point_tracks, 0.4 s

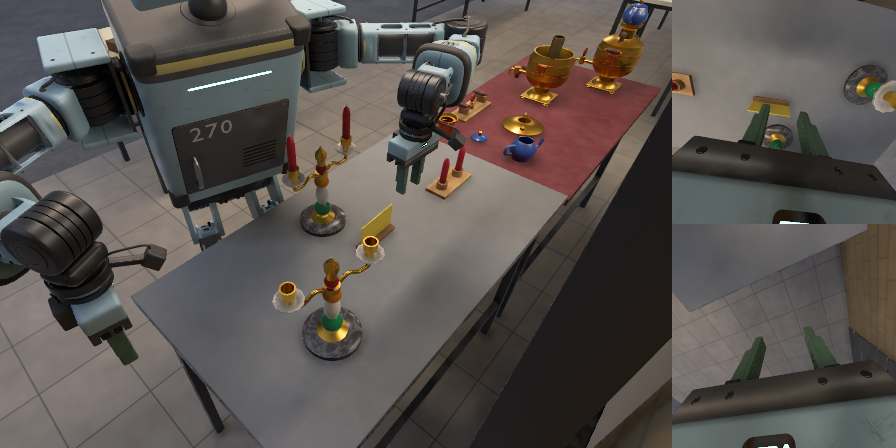R -307 164 594, 0 74 67, 62 53 -58, 54. L 157 -89 905, 0 73 68, -72 48 -51, 39. Base. Camera 1565, 0 -73 -68
0: (85.8, 283.9, 0.514)
1: (111.5, 320.8, 0.616)
2: (128.1, 356.8, 0.573)
10: (414.5, 133.4, 0.823)
11: (398.7, 187.9, 0.890)
12: (415.8, 176.2, 0.920)
base: (0.000, 0.000, 0.000)

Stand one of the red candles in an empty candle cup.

0: (86.0, 283.8, 0.514)
1: (111.4, 320.8, 0.616)
2: (128.1, 356.8, 0.573)
10: (438.0, 129.9, 0.898)
11: (421.9, 180.4, 0.965)
12: (437.1, 169.8, 0.995)
